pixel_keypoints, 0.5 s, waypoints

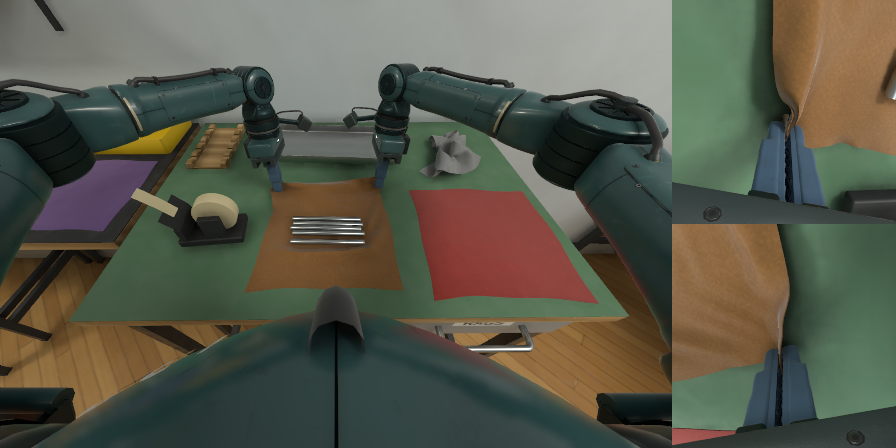R 104 -103 582, -7 77 64, 0 -64 77, 2. L -138 -92 572, 7 76 64, -1 65 -76, 2. Base. Head 0 50. Camera 1226, 0 -64 -77

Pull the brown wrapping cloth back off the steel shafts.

R552360500542441491540430508 L428366500440447492442435508 B500500500 E501500
